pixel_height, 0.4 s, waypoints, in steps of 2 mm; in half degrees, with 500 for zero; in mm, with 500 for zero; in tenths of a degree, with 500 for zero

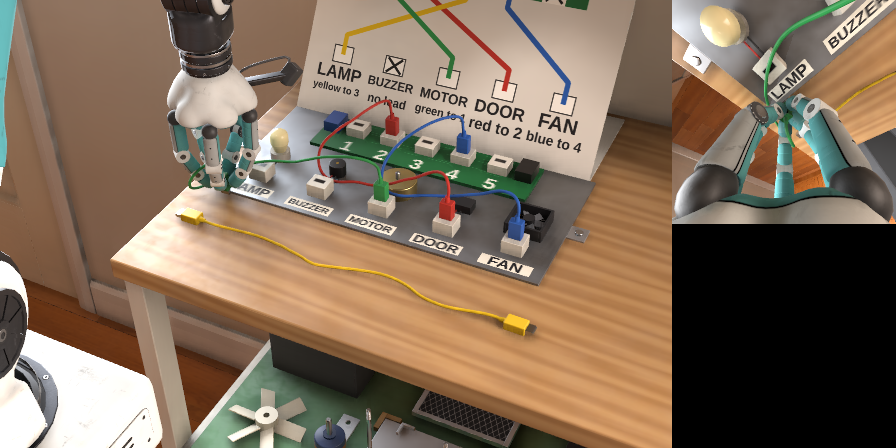R -172 728 1031, 0 100 0, -59 0 -81, 10, tips 0 -8 147, 16 -4 150, 7 13 148, -8 14 149, -20 -7 154. Base. Camera 1583, -3 62 78, 100 4 0

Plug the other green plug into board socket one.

R218132456500500500490t500517490i500500500m493488494r507489494l500500500 B500500500
